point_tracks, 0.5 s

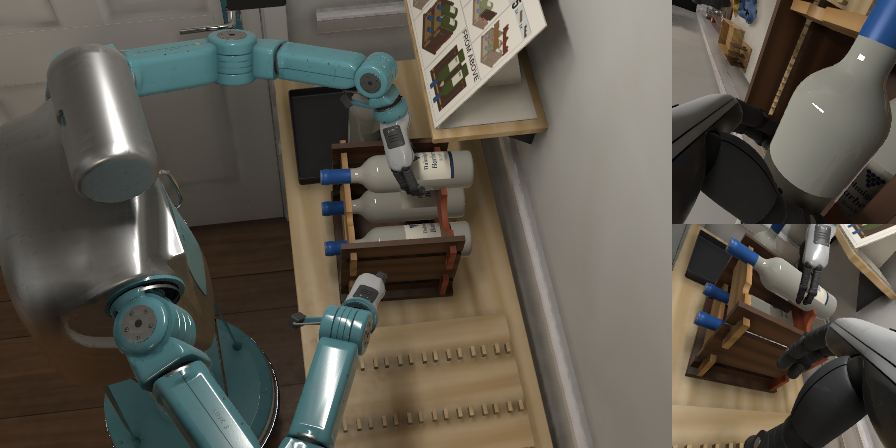R 48 152 1486, 2 43 90, 41 -82 39, 71, tips 15 4 125, 24 89 126, 7 90 126. L 153 -108 1672, 44 33 83, -7 -91 40, 76, tips 16 -2 124, 22 -92 126, 5 -92 126. Base. Camera 1671, 0 -46 -89
0: (363.0, 284.5, 1.378)
1: (352.1, 332.3, 1.468)
2: (372.8, 287.6, 1.503)
3: (0.015, 0.004, 0.125)
4: (0.024, 0.089, 0.126)
5: (0.007, 0.090, 0.126)
10: (389.0, 143.4, 1.572)
11: (409.9, 147.2, 1.691)
12: (415.0, 190.2, 1.653)
13: (0.016, -0.002, 0.124)
14: (0.022, -0.092, 0.126)
15: (0.005, -0.092, 0.126)
base: (0.000, 0.000, 0.000)

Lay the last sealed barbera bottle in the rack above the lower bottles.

0: (363.0, 284.4, 1.377)
1: (352.1, 332.2, 1.468)
2: (372.8, 287.6, 1.503)
4: (0.024, 0.090, 0.126)
10: (388.1, 126.3, 1.532)
11: (406.3, 132.1, 1.656)
12: (415.8, 179.0, 1.607)
13: (0.015, 0.005, 0.124)
14: (0.022, -0.098, 0.126)
15: (0.004, -0.098, 0.126)
